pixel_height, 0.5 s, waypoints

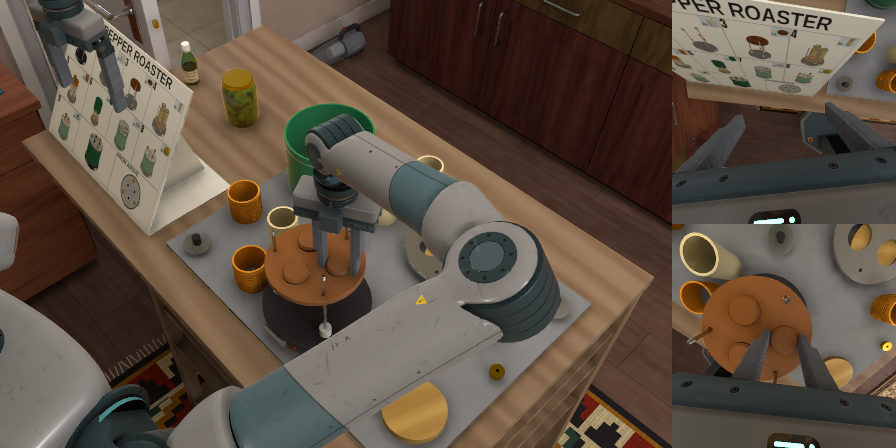R -2 884 698, 1 100 0, 95 -1 -31, 45. L -451 759 998, 0 100 0, 84 0 -54, 128. Base. Camera 1056, -1 75 66, 100 1 0

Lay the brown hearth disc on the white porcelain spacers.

R338288095500500501488 L091090298 B500500500
